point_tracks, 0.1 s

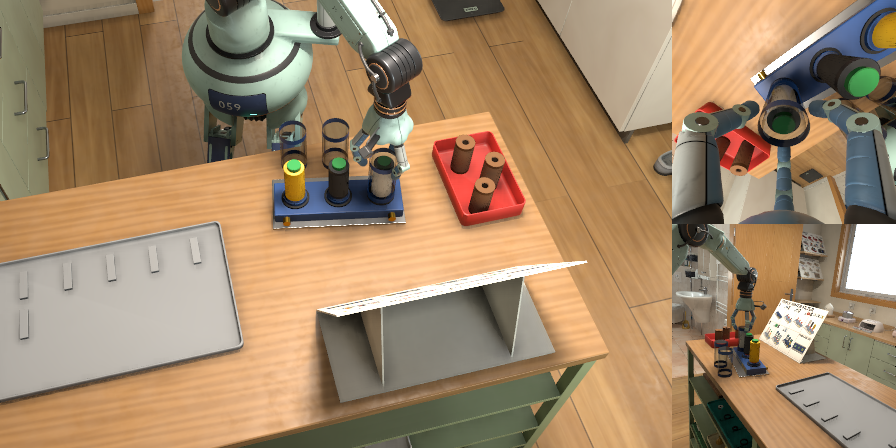R 96 -128 1452, -1 56 83, -51 -71 48, 64, tips 0 -40 146, 35 20 147, -35 20 147. Base. Camera 1276, 1 -56 -83
0: (387.4, 117.7, 1.353)
1: (394.8, 173.3, 1.432)
2: (372.0, 144.8, 1.473)
3: (0.000, -0.040, 0.146)
4: (0.035, 0.020, 0.147)
5: (-0.035, 0.020, 0.147)
base: (0.000, 0.000, 0.000)

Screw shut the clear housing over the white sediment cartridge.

0: (387.6, 117.3, 1.354)
1: (392.9, 171.1, 1.435)
2: (373.8, 146.9, 1.470)
3: (0.000, -0.029, 0.147)
4: (0.024, 0.014, 0.147)
5: (-0.024, 0.014, 0.147)
